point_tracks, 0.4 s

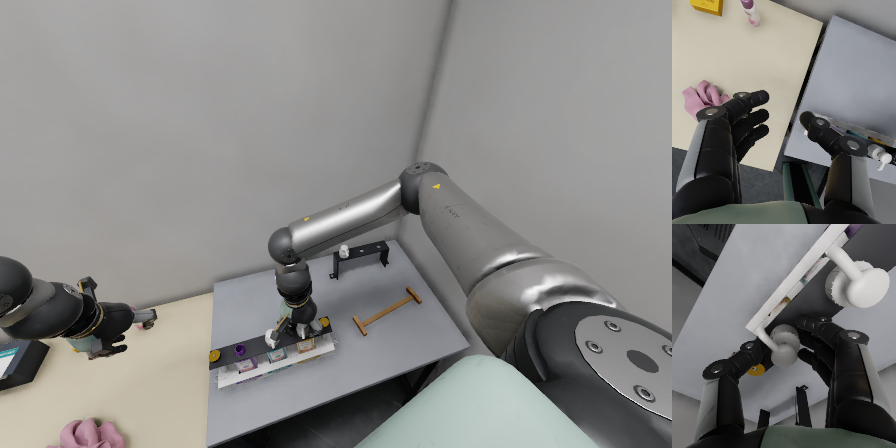R -91 286 687, 0 75 66, -91 -27 32, 33, tips 0 -26 145, 23 22 146, 0 25 147, -23 24 146. L -447 236 550, -17 49 85, 85 -37 38, 35, tips 0 28 144, 23 -25 147, 0 -25 146, -23 -25 146. Base. Camera 1659, 0 -75 -66
0: (297.4, 303.5, 0.608)
1: (310.3, 331.1, 0.679)
2: (293.6, 323.3, 0.696)
3: (0.000, -0.026, 0.145)
4: (0.023, 0.022, 0.146)
5: (0.000, 0.025, 0.147)
6: (-0.023, 0.024, 0.146)
10: (95.7, 321.9, 0.447)
11: (145.4, 324.0, 0.560)
12: (116.3, 337.3, 0.539)
13: (0.000, 0.028, 0.144)
14: (0.023, -0.025, 0.147)
15: (0.000, -0.025, 0.146)
16: (-0.023, -0.025, 0.146)
base: (0.000, 0.000, 0.000)

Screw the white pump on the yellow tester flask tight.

0: (297.5, 303.5, 0.608)
1: (307.5, 329.8, 0.682)
2: (296.4, 324.5, 0.693)
3: (0.000, -0.010, 0.140)
4: (0.023, 0.015, 0.144)
5: (0.000, 0.018, 0.145)
6: (-0.023, 0.017, 0.144)
10: (95.8, 321.8, 0.448)
11: (145.5, 323.9, 0.560)
12: (116.3, 337.2, 0.539)
13: (0.000, 0.027, 0.144)
